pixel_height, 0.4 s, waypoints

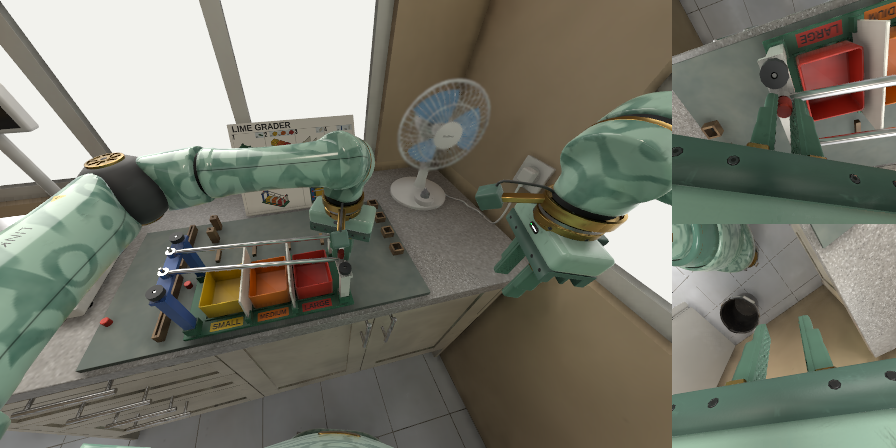R 267 301 191, 0 100 1, 19 -1 98, 31. L 12 371 298, 0 100 0, -96 0 29, 15. Base. Camera 534, 0 70 72, 100 0 0

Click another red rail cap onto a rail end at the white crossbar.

R508277233 L341251165500500500511 B500500500
